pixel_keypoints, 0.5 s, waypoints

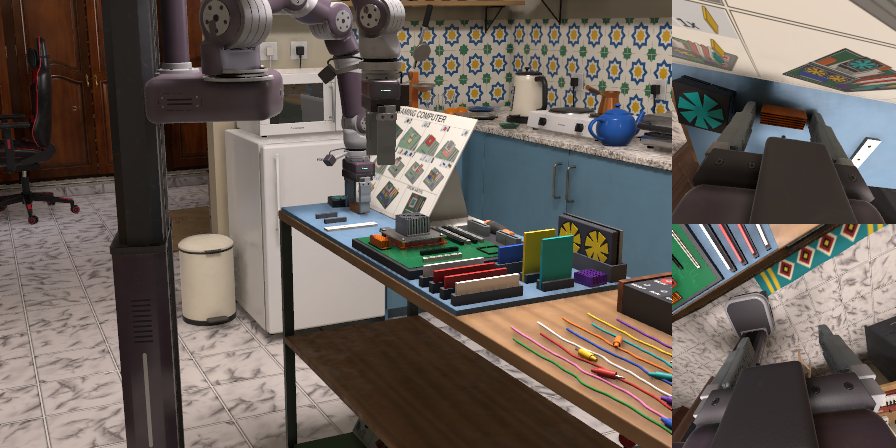R 74 -120 1402, 1 97 24, 13 23 -96, 94. L 58 -50 2241, 2 97 24, 38 21 -90, 78. Base. Camera 512, -1 -97 -24

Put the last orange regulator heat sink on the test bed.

R543285500 L520405500527475503514466497 B500500500
